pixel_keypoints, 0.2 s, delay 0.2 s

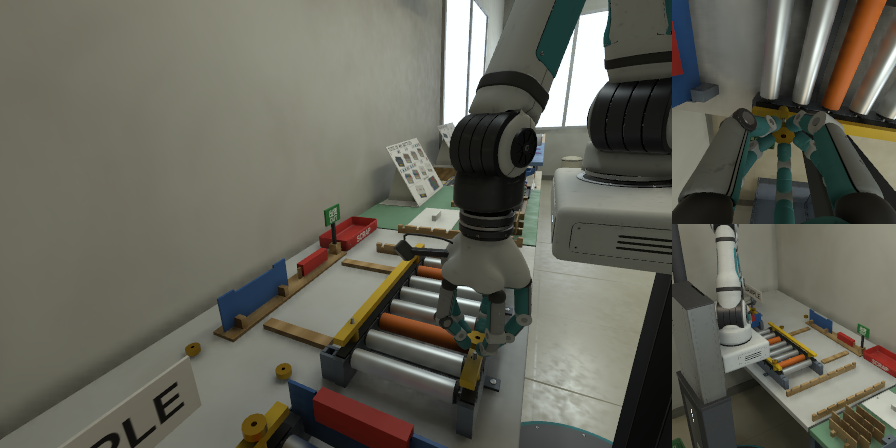R 191 151 449, 8 94 32, 96 -15 22, 21, tips 0 -19 145, 17 -5 146, 11 15 146, -11 15 146, -18 -6 146. Base. Camera 421, -8 -95 -31

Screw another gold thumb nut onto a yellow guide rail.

R644545498630669502647662494t500510494i483505490m488486490r510486490l516508491
